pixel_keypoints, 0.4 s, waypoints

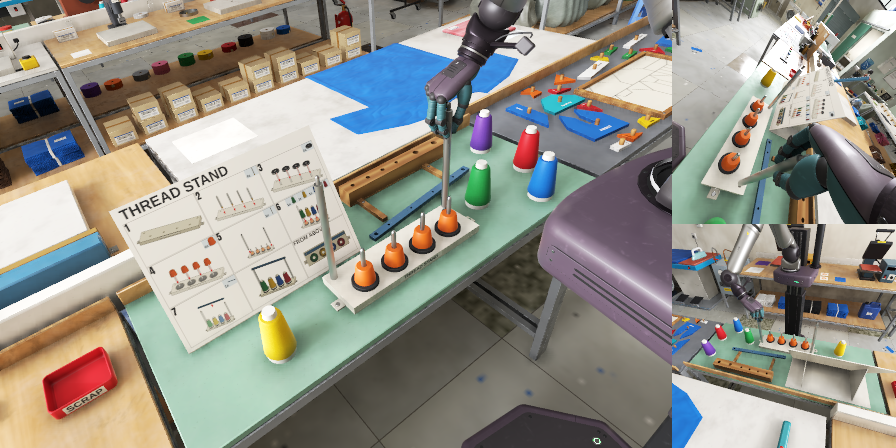R 232 -195 896, 11 76 64, -90 35 -26, 7, tips 15 36 124, 23 58 125, 6 58 125, -10 42 56, -22 42 51. Base. Camera 690, -11 -76 -64

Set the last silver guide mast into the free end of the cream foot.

R615275503615357503607362505t503516495i498490496m501494497r500500501l501500500 B500500500
